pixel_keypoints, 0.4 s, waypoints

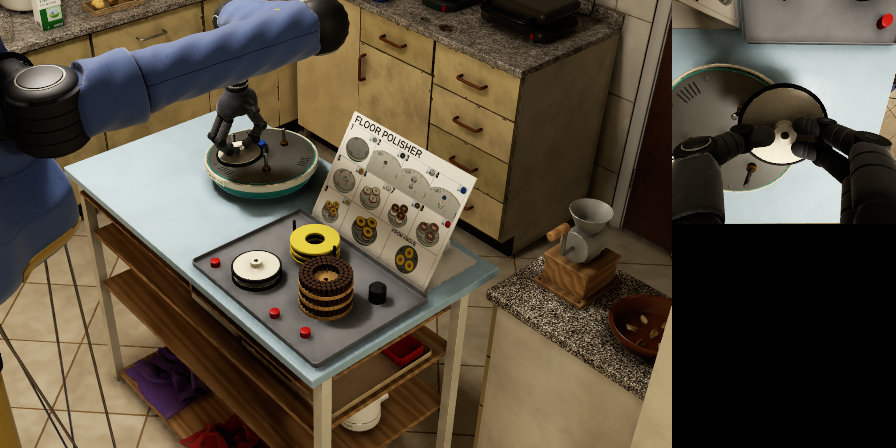R -251 -196 2376, -2 82 58, -79 34 -51, 19, tips 0 -22 158, 15 19 160, -15 20 160. Base. Camera 1393, 1 -81 -58

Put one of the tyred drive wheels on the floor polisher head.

R394286549400343547394347549t500507497i500494497m500492495 B500500500
